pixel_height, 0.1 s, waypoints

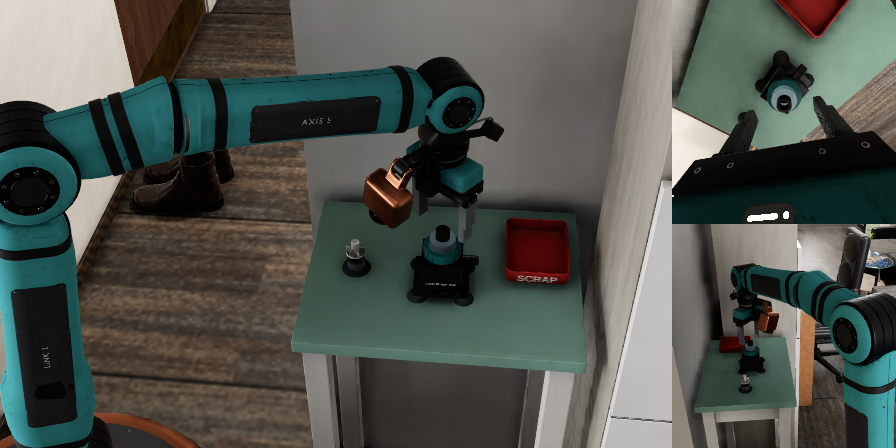R 109 932 1052, 0 100 0, 68 0 -73, 78. Camera 1065, -4 66 75, 100 6 0

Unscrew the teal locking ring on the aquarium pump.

R441224121500499501500
